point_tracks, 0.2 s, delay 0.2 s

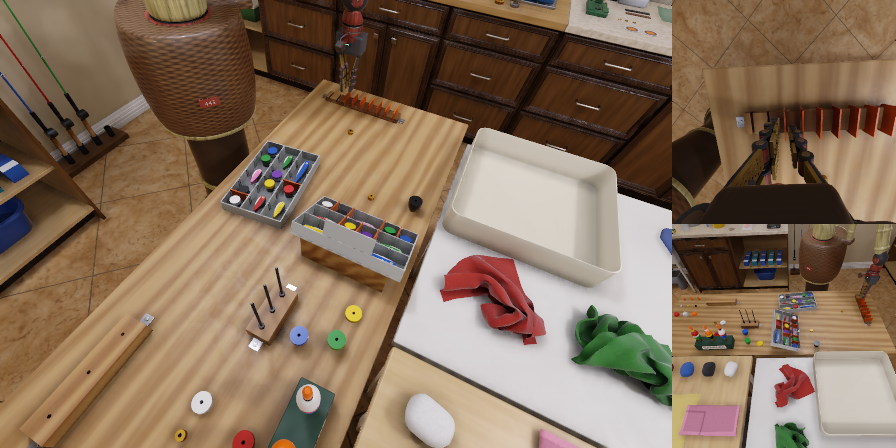R 42 -500 1151, -5 59 80, 89 38 -23, 13. Base. Camera 707, 5 -59 -81
0: (349.6, 50.0, 1.055)
1: (342.7, 82.9, 1.155)
2: (350.9, 85.5, 1.147)
base: (0.000, 0.000, 0.000)

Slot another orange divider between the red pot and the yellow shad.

0: (349.3, 53.5, 1.063)
1: (342.5, 85.8, 1.163)
2: (350.7, 88.4, 1.156)
